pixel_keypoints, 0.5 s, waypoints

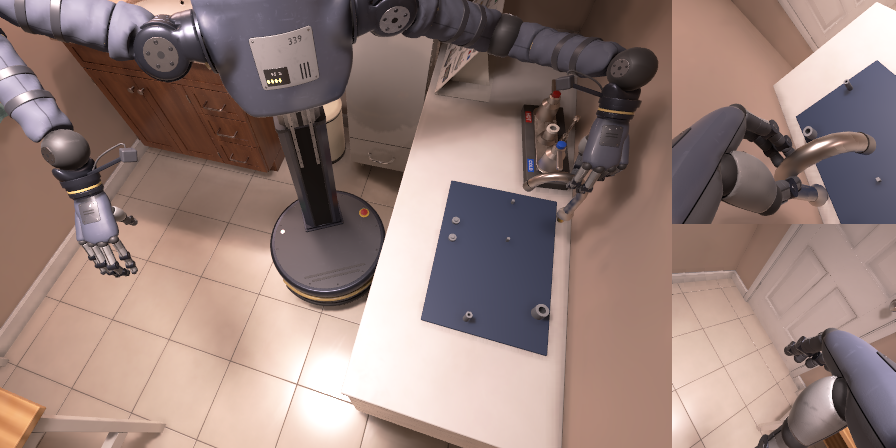R -435 45 806, 8 48 87, 21 85 -49, 96, tips 15 -12 123, 21 106 124, 4 106 125, -13 107 122, -28 104 102. L 511 -97 808, 11 49 86, 27 -85 45, 15, tips 15 -32 124, 24 -62 125, 6 -63 125, -10 -43 56, -22 -42 51. Base. Camera 1011, -8 -48 -87

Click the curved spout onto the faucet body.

R260488500t500500500 L767255592740316577741326586t503474489i498513495m499514494r500501501l501501501 B500500500
